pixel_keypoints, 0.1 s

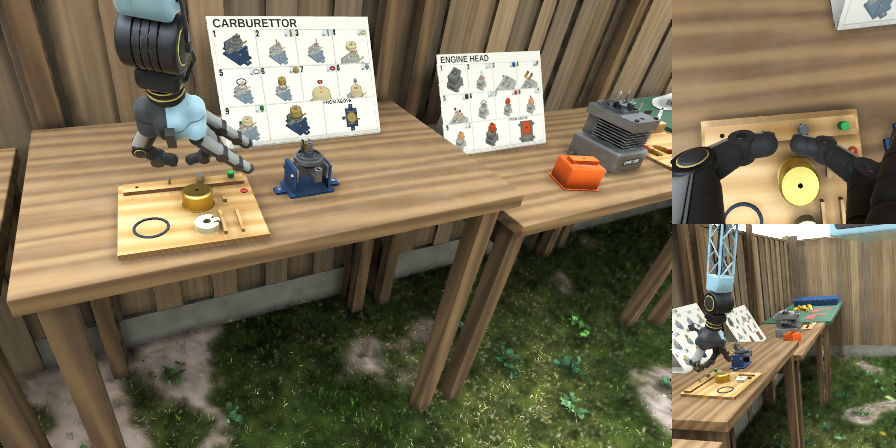R -296 -119 874, -15 50 85, 97 -8 22, 12, tips 0 -19 158, 30 124 158, 0 16 160, -30 122 160. Camera 503, 9 -81 -58

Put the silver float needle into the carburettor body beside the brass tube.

R326343514327416502341415502t500499500i500501499m500500500r500505496
